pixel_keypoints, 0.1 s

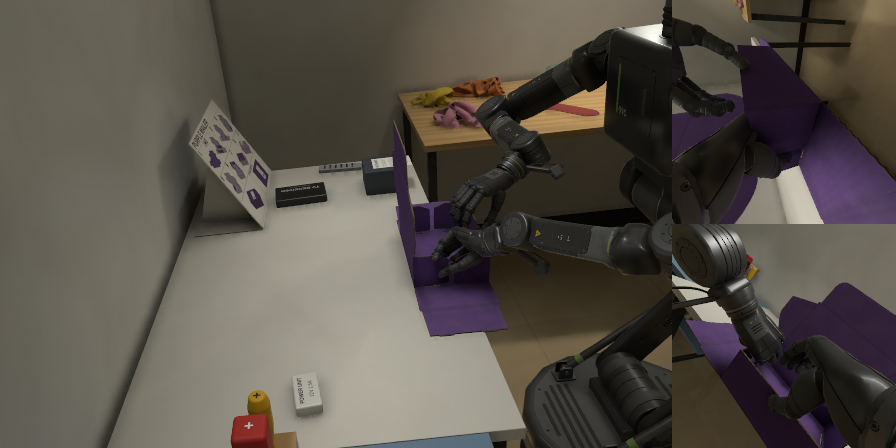R 310 4 1361, -31 93 20, -80 -14 -59, 50, tips 15 14 124, 21 79 125, 4 80 125, -13 80 121, -28 82 109. L 230 104 1317, -70 64 30, 1 44 -90, 0, tips 16 -45 122, 20 -57 127, 3 -57 126, -12 -56 121, -26 -39 105. Base. Camera 1546, -10 -89 -45

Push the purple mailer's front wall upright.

R651395511643474510625470512t500500501i500499500m500500500r500500500l500500500 L648520501606577500604570500t503473484i499523490m501512494r500503499l505493503 B500500500
